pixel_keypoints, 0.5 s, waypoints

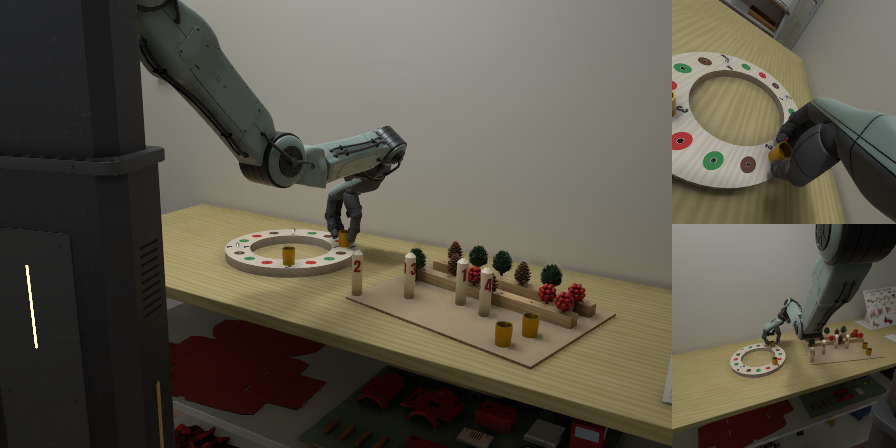R 22 23 1619, -1 96 27, -58 -23 78, 29, tips 20 33 148, 31 82 150, 8 80 149, -13 48 79. Base. Camera 506, 1 -96 -26

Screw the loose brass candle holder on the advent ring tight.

R509441500513515503502510497t500506501i500494500m500499501r500500501 B500500500
